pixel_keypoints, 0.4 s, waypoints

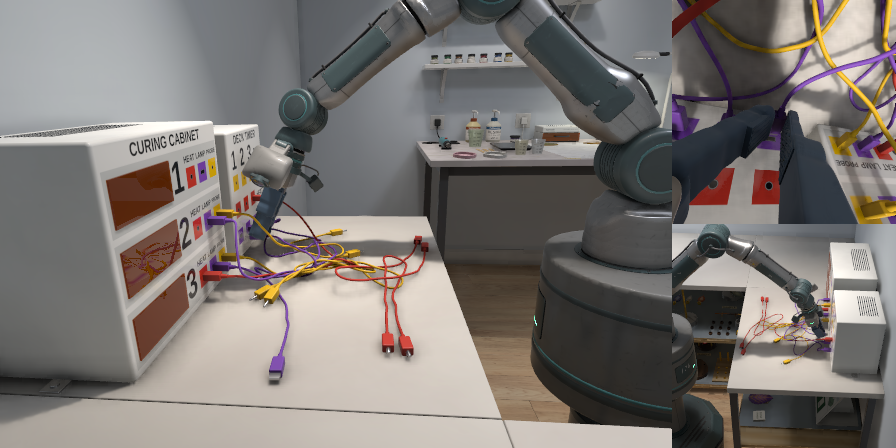R -153 16 839, -37 92 14, -6 12 -99, 12. Base. Camera 314, -3 -95 -30

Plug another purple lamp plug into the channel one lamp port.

R442426500423509493420511507 B500500500
